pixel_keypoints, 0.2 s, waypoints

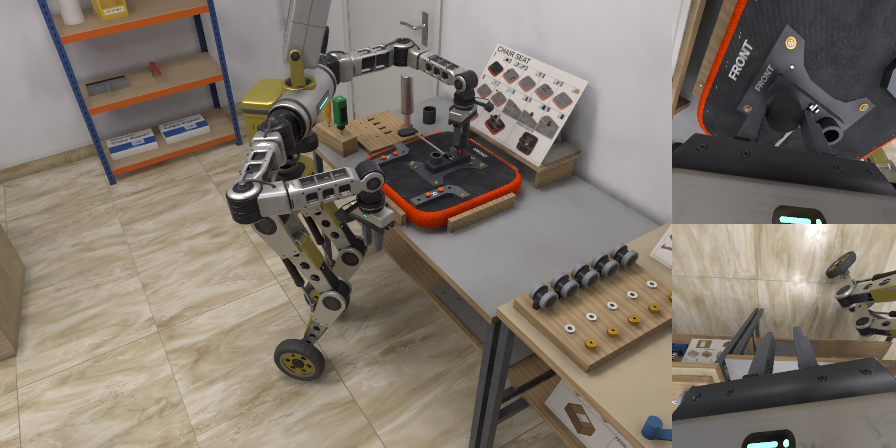R 96 50 1405, 8 77 63, -69 -41 60, 26. L 429 -293 1877, 7 78 62, -63 52 -58, 47. Base. Camera 1127, -7 -78 -62

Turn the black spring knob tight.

R533472500542532502531523498 L626324500619377501627366498 B500500500
